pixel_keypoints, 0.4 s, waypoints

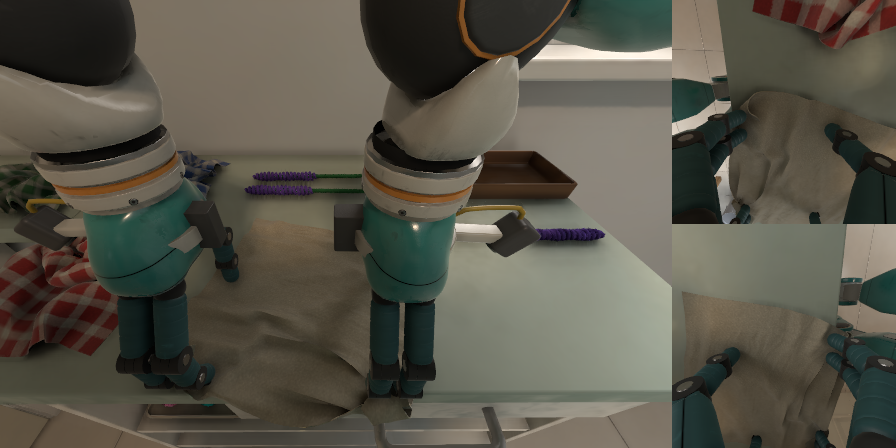R 44 91 246, 0 75 66, -1 66 -75, 97, tips 0 -58 145, 12 55 147, -12 55 147. L -122 89 247, 0 76 65, 1 -65 76, 87, tips 0 54 145, 12 -49 146, -12 -50 147. Base. Head 0 42. Camera 1049, 0 -74 -67

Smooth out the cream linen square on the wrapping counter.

R567509484538569497554753478t500495500i500506500m500506500 L315503482394570507342750457t500508500i500488500m500488500
